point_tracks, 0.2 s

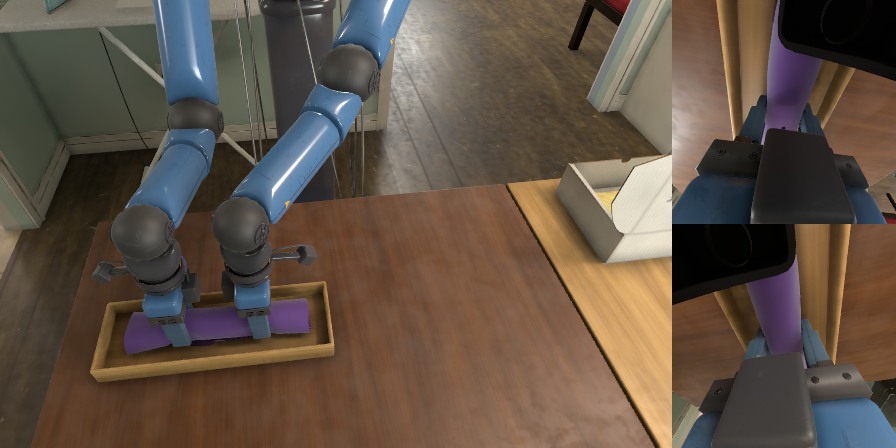R -256 169 768, 0 71 71, 12 70 -70, 46. L -127 158 779, 1 70 71, -12 -70 70, 46. Base. Camera 707, 0 -68 -73
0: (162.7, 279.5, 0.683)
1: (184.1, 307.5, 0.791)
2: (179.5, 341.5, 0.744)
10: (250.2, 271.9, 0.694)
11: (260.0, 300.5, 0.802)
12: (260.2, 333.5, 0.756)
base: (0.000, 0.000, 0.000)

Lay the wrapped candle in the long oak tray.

0: (163.5, 279.3, 0.685)
1: (185.3, 304.5, 0.797)
2: (179.9, 344.5, 0.742)
10: (250.9, 272.0, 0.696)
11: (260.4, 297.6, 0.808)
12: (260.5, 336.6, 0.754)
